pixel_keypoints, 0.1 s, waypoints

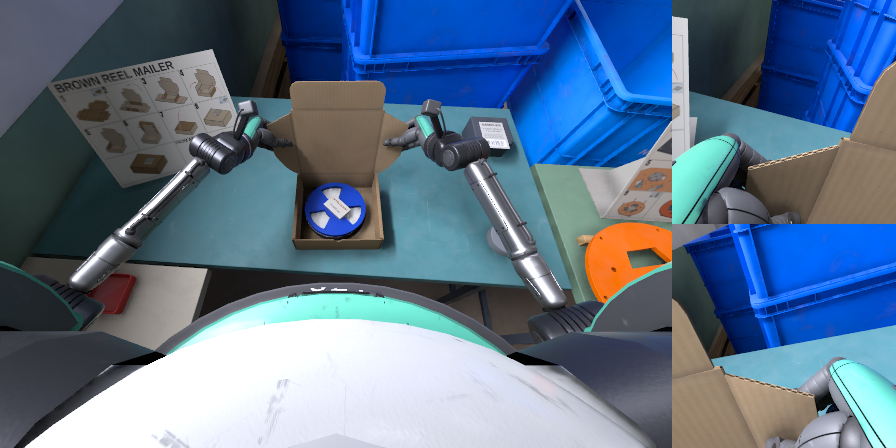R 136 -213 644, -68 5 73, 40 -82 42, 0, tips 15 39 125, 22 51 125, 5 52 124, -13 52 122, -28 55 109. L -125 -211 647, 68 6 73, 39 81 -43, 0, tips 15 -40 124, 21 -52 124, 4 -53 125, -13 -54 122, -28 -57 109. Base. Head 0 63. Camera 681, 0 -45 -89

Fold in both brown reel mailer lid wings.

R587367470546378497553370497t503531485i497483492m500495498r501492497l501498499 L417368469456378498450373494t504472486i499514493m501510495r501506498l500500500 B500500500 E500499
